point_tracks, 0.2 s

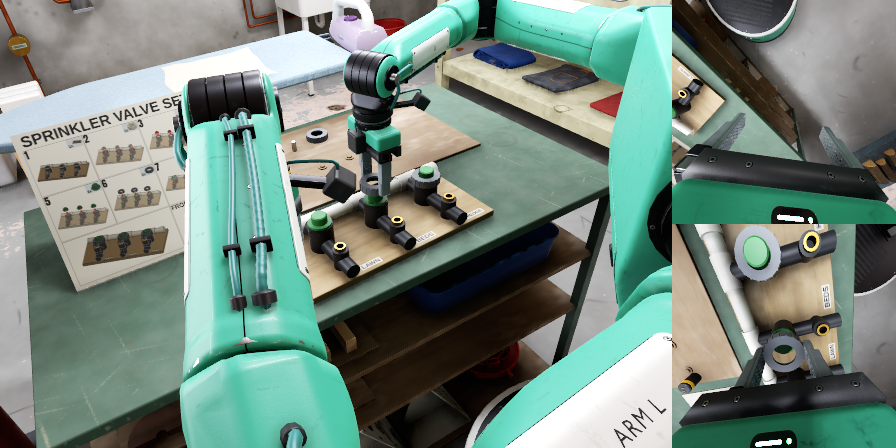R 74 -81 945, 8 79 60, 45 51 -73, 55. L -71 72 559, 9 79 61, -37 59 -72, 110. Base. Camera 629, -8 -79 -61
0: (372.2, 122.1, 0.873)
1: (364.4, 171.5, 0.973)
2: (384.7, 189.4, 0.918)
10: (251.0, 199.0, 0.486)
11: (242.2, 330.1, 0.512)
12: (295.8, 250.3, 0.606)
base: (0.000, 0.000, 0.000)

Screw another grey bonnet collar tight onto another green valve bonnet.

0: (372.1, 123.9, 0.876)
1: (365.6, 173.9, 0.973)
2: (383.4, 189.7, 0.924)
10: (251.0, 199.1, 0.486)
11: (242.1, 330.2, 0.512)
12: (295.7, 250.5, 0.606)
